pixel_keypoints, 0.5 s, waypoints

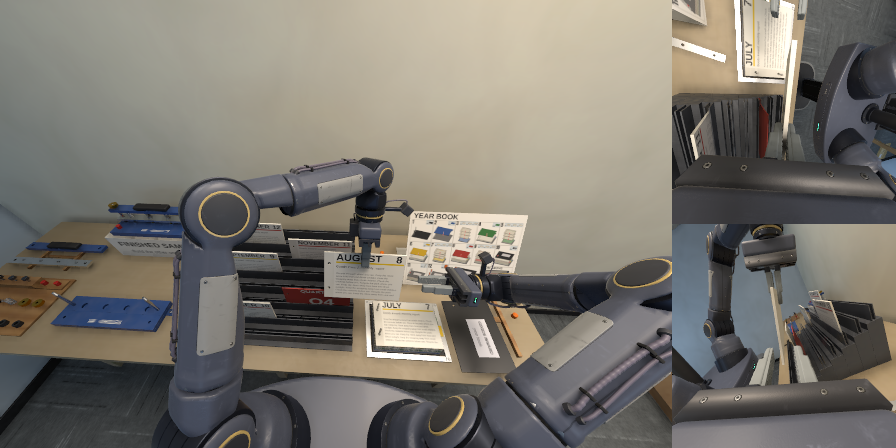R 241 163 610, -100 -4 5, 6 -38 92, 28. L 76 96 581, -2 91 42, -6 41 -91, 5. Base. Camera 1594, 0 -71 -70

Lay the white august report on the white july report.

R624583479582589476576572477 L532489501528556507528551495 B500500500
